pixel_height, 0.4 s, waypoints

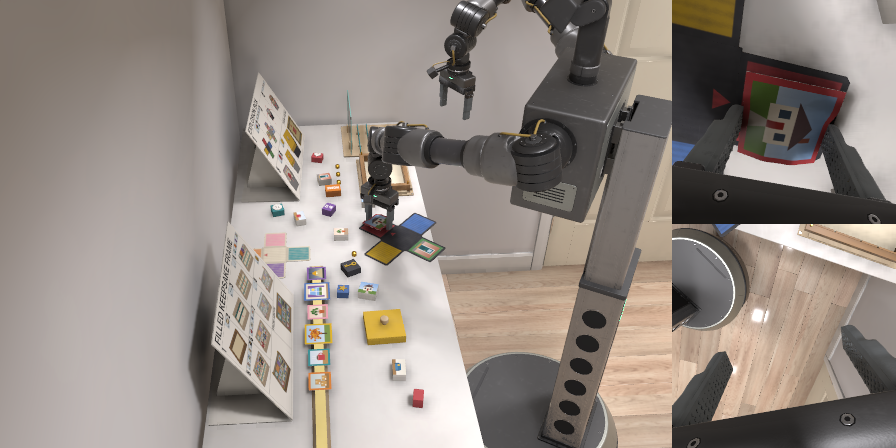R 337 1009 1906, 0 100 0, -54 0 84, 95. L 104 1300 1733, 0 100 0, -77 0 64, 67. Base. Camera 1321, -1 60 80, 100 2 0

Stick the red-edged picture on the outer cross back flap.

R454108312 L378221015500500500513 B500500500
